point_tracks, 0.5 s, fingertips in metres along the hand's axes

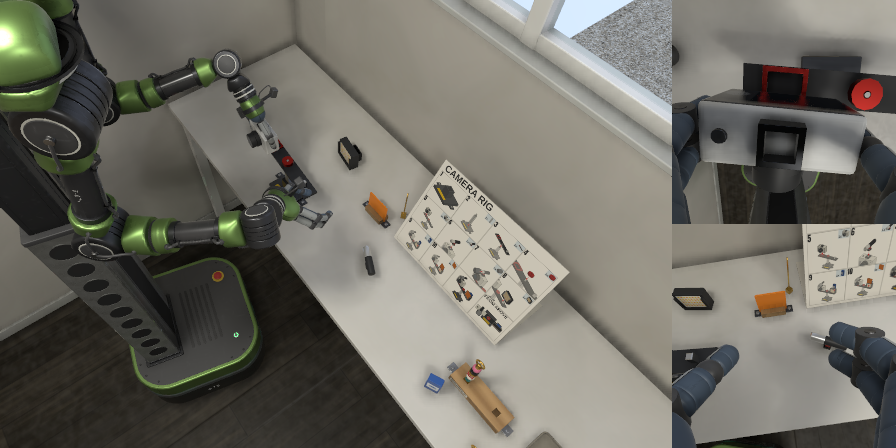R -51 -48 1249, 64 -1 76, 54 72 -44, 69, tips 0 -44 146, 12 42 147, -12 42 147. L -213 -272 1486, 15 44 89, 52 72 -45, 98, tips 0 56 147, 12 -59 148, -12 -59 148. Base. Camera 2124, 0 -53 -85
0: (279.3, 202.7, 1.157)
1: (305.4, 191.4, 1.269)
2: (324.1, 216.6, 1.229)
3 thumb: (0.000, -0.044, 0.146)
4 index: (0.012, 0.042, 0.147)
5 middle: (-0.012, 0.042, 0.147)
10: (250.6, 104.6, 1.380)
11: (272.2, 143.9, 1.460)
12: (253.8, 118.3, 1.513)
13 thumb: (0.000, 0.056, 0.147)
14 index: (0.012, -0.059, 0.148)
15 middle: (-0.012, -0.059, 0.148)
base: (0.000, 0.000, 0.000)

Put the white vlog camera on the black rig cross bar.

0: (279.3, 202.7, 1.157)
1: (305.3, 191.3, 1.269)
2: (324.0, 216.6, 1.229)
3 thumb: (0.000, -0.044, 0.145)
4 index: (0.012, 0.043, 0.147)
5 middle: (-0.012, 0.043, 0.147)
10: (250.5, 105.1, 1.381)
11: (270.7, 142.8, 1.464)
12: (254.5, 120.6, 1.510)
13 thumb: (0.000, 0.023, 0.145)
14 index: (0.012, -0.031, 0.148)
15 middle: (-0.012, -0.032, 0.148)
